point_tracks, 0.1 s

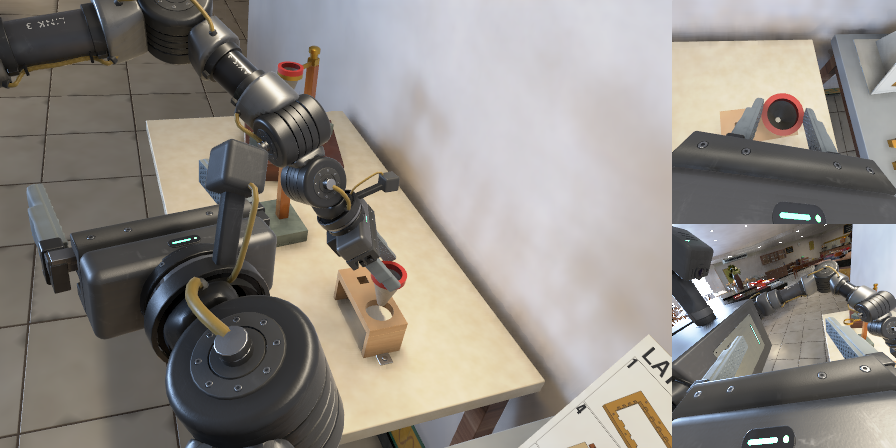R -149 -25 417, -54 -52 67, 83 -20 52, 110. L 85 72 919, 57 64 52, 2 61 -79, 55. Base. Camera 1567, 13 -78 -61
0: (192.1, 286.5, 0.337)
1: (31.3, 205.7, 0.383)
2: (214.5, 175.0, 0.451)
10: (346.8, 219.5, 0.857)
11: (390.7, 284.4, 0.890)
12: (386.3, 252.5, 0.949)
base: (0.000, 0.000, 0.000)

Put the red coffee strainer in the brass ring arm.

10: (345.6, 211.2, 0.852)
11: (389.7, 274.8, 0.888)
12: (385.7, 246.7, 0.941)
